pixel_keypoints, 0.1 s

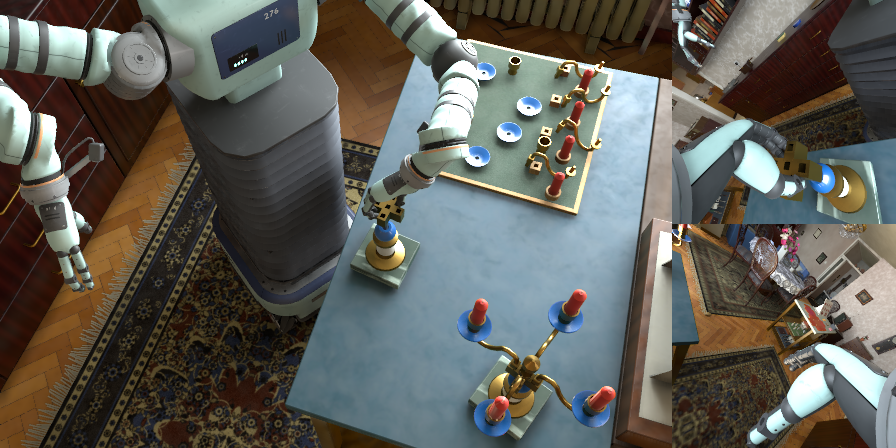R -384 50 998, 6 50 87, 18 85 -50, 81, tips 13 -10 103, 18 89 104, 3 90 105. L 94 -28 1223, 7 49 87, 95 -28 9, 30, tips 13 -17 105, 20 -60 105, 6 -59 105. Base. Camera 1258, -6 -50 -87

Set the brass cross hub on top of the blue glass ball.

R217489500 L547425501556474500539482501t501488498i500506499m499505498 B500500500
